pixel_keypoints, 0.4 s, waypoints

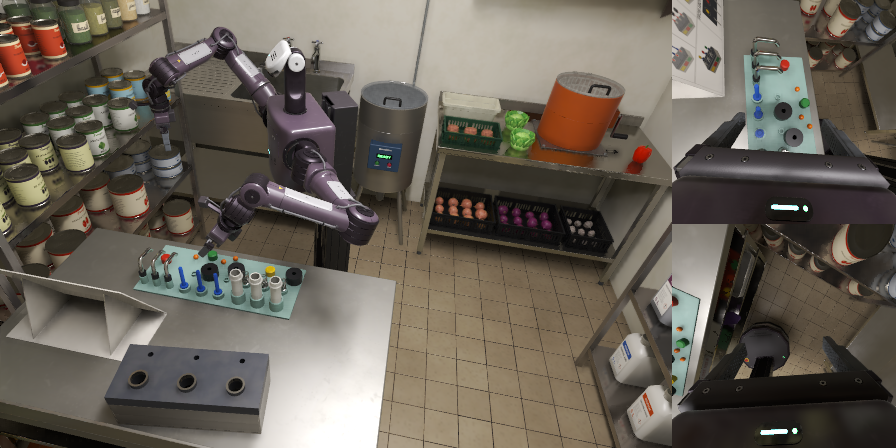R -635 -316 1653, -6 77 63, -34 -61 72, 110. L -365 44 1315, -54 39 75, 37 -69 63, 110. Base. Camera 1109, 6 -77 -63

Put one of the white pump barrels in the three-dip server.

R325329500332386500330362500 L406503489400512488376553475 B500500500
